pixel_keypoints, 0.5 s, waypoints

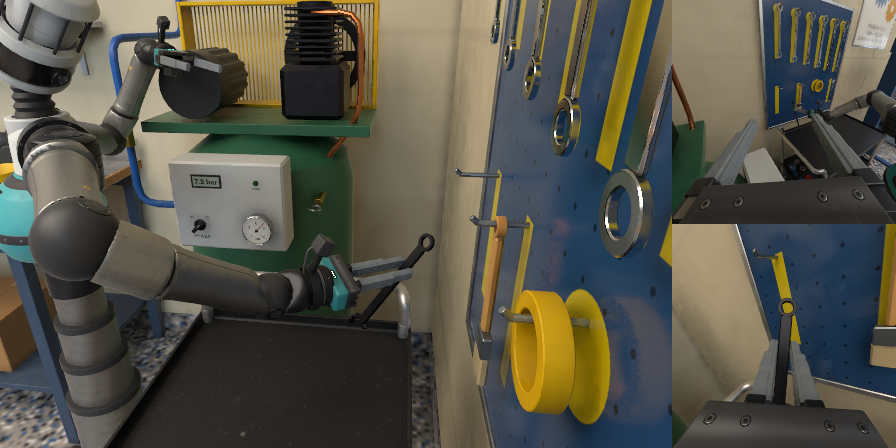R 108 75 771, 90 -14 40, 39 64 -66, 17. L -318 -371 1088, 77 36 -53, -62 21 -76, 80. Camera 1434, -1 -92 -40

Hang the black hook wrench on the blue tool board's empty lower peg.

R512460611579458526580465536 L337253500
